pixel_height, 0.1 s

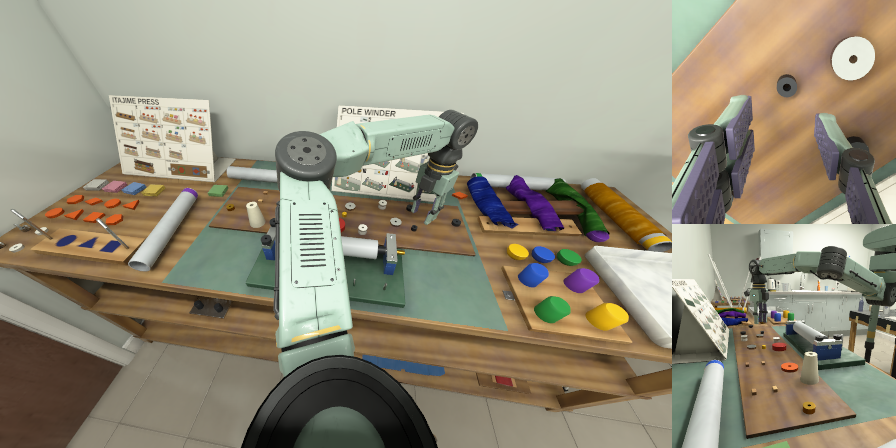R 263 451 503, -1 100 0, -62 0 78, 44. Base. Head 2 45. Camera 529, 0 71 71, 100 0 0

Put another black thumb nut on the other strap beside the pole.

R438211070501469499500 B500500500
